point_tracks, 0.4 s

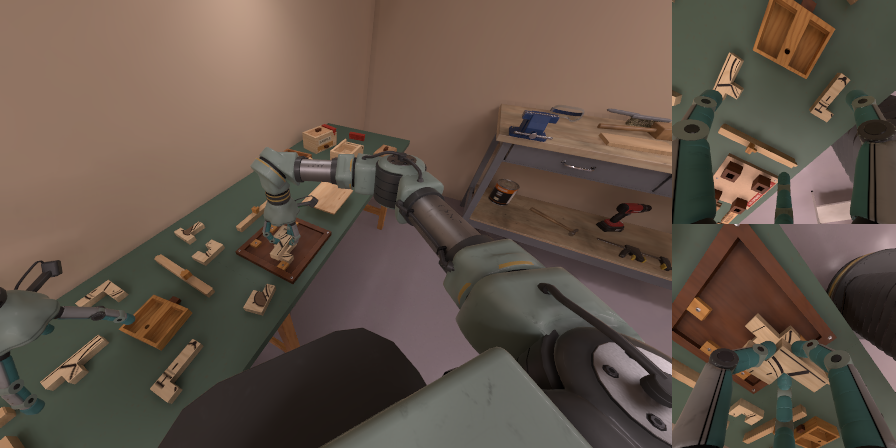R -147 42 677, -1 71 70, -19 69 -70, 28, tips 0 -19 147, 15 9 148, -25 15 147. L -468 218 396, 0 71 70, 79 -43 43, 142, tips 0 82 147, 71 -41 147, -71 -41 147. Base. Camera 606, 0 -72 -70
0: (280.0, 206.4, 0.593)
1: (289.1, 231.1, 0.694)
2: (283.6, 242.8, 0.660)
3: (0.000, -0.019, 0.147)
4: (0.015, 0.009, 0.148)
5: (-0.025, 0.015, 0.147)
10: (-0.9, 318.2, 0.312)
11: (125.3, 318.4, 0.431)
12: (4.5, 379.8, 0.361)
13: (0.000, 0.082, 0.147)
14: (0.071, -0.041, 0.147)
15: (-0.071, -0.041, 0.147)
base: (0.000, 0.000, 0.000)

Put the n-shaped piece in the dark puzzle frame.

0: (280.0, 206.3, 0.593)
1: (288.3, 232.7, 0.689)
2: (284.5, 240.8, 0.665)
3: (0.000, -0.010, 0.143)
4: (0.005, 0.004, 0.143)
5: (-0.015, 0.010, 0.144)
10: (-1.1, 318.3, 0.312)
11: (125.2, 318.4, 0.431)
12: (4.3, 379.9, 0.361)
base: (-0.001, 0.035, -0.090)
